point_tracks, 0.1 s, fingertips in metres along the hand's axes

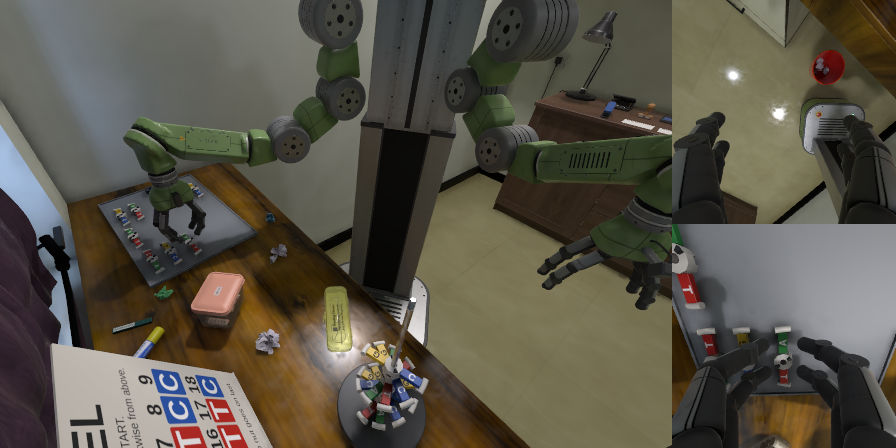R -399 20 811, 1 80 60, 71 -43 56, 30, tips 19 -23 147, 18 23 147, -18 22 147, -18 -23 147. L 465 112 558, -3 78 63, -96 -19 19, 126, tips 18 74 147, 18 -74 147, -18 -74 147, -18 74 147. Base. Camera 579, 3 -78 -63
0: (169.1, 191.4, 0.739)
1: (174.8, 234.7, 0.797)
2: (193.5, 226.4, 0.825)
3 thumb: (0.019, -0.023, 0.147)
4 index: (0.018, 0.023, 0.147)
5 middle: (-0.018, 0.022, 0.147)
6 ring: (-0.018, -0.023, 0.147)
10: (632.6, 234.9, 0.483)
11: (546.5, 275.5, 0.572)
12: (636.6, 294.1, 0.544)
13 thumb: (0.018, 0.074, 0.147)
14 index: (0.018, -0.074, 0.147)
15 middle: (-0.018, -0.074, 0.147)
16 ring: (-0.018, 0.074, 0.147)
base: (0.000, 0.000, 0.000)

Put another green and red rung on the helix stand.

0: (170.6, 196.7, 0.748)
1: (176.1, 239.1, 0.806)
2: (194.6, 230.8, 0.834)
4 index: (0.018, 0.022, 0.146)
5 middle: (-0.018, 0.023, 0.147)
10: (632.7, 234.9, 0.483)
11: (546.6, 275.5, 0.572)
12: (636.6, 294.2, 0.544)
